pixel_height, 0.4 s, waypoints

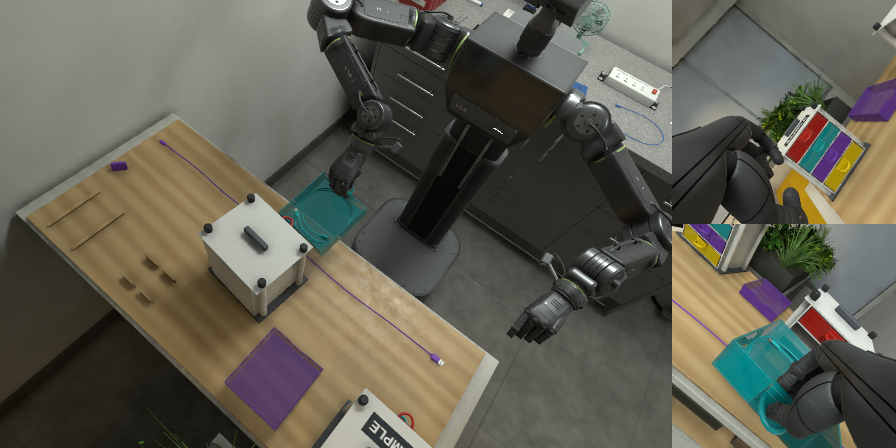R 140 836 596, 1 100 -7, -58 -5 -81, 4, tips 14 31 103, 19 48 106, 4 47 106, -10 46 102, -24 44 92. L 460 752 221, -34 86 -38, 75 49 44, 15, tips 14 -19 90, 14 -59 92, 6 -36 62, -8 -34 55, -18 -32 50. Base. Camera 1010, 12 85 51, 99 -14 0

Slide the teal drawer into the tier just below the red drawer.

R338184177500501500496t499529484i497474485m500491495r501494497l500500500 L512333257500500500501t500500500i500499500m500500500r500500500l500500500 B500500500
